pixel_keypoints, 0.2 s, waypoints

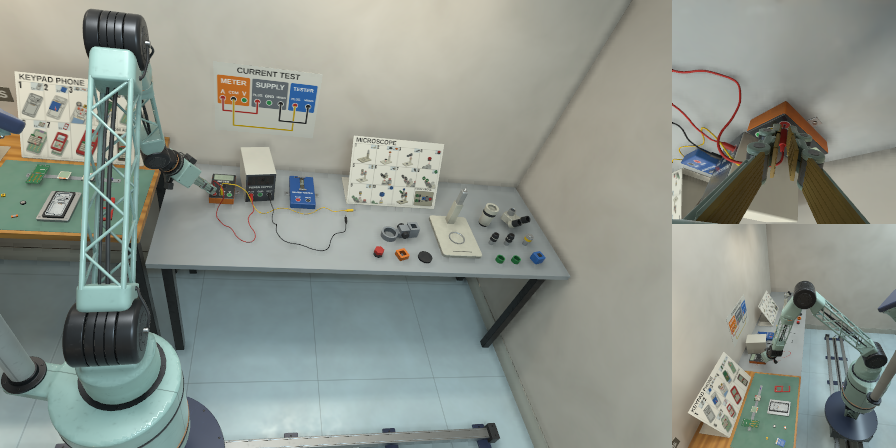R -511 -145 1686, 25 27 93, -76 -53 36, 11. Base. Camera 1940, 17 -71 -69

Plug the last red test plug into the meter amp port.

R357430503375449504372445501 B500500500
